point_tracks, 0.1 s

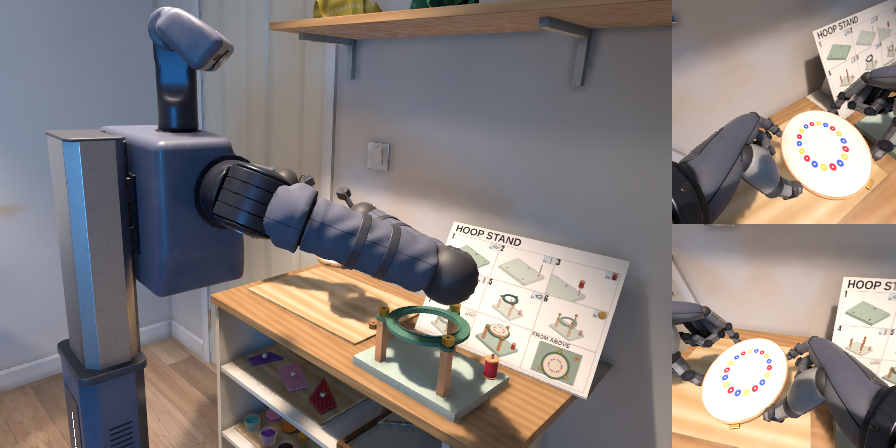R 63 94 1281, -37 66 66, 80 -13 58, 57, tips 14 -2 125, 14 96 126, 6 44 65, -10 42 58, -22 41 53. L -5 62 1378, 19 98 -10, -85 11 -52, 52, tips 13 -2 124, 14 -93 126, 6 -44 72, -10 -41 64, -21 -39 58. Base. Camera 600, 4 -96 -26
0: (380.5, 229.2, 1.202)
1: (348.1, 262.6, 1.259)
2: (371.7, 257.5, 1.303)
3: (0.014, -0.002, 0.125)
4: (0.014, 0.096, 0.126)
5: (0.006, 0.044, 0.065)
6: (-0.010, 0.042, 0.058)
7: (-0.022, 0.041, 0.053)
10: (324.8, 202.9, 1.391)
11: (321.6, 247.7, 1.360)
12: (344.1, 244.2, 1.397)
13: (0.013, -0.002, 0.124)
14: (0.014, -0.093, 0.126)
15: (0.006, -0.044, 0.072)
16: (-0.010, -0.041, 0.064)
17: (-0.021, -0.039, 0.058)
base: (0.000, 0.000, 0.000)

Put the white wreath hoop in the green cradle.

0: (389.0, 233.5, 1.166)
1: (358.0, 267.0, 1.229)
2: (377.7, 262.8, 1.263)
3: (0.017, 0.004, 0.126)
4: (0.015, 0.091, 0.127)
6: (-0.010, 0.043, 0.057)
10: (333.8, 206.4, 1.355)
11: (330.1, 252.4, 1.325)
12: (353.1, 249.0, 1.359)
13: (0.015, -0.002, 0.124)
14: (0.015, -0.092, 0.126)
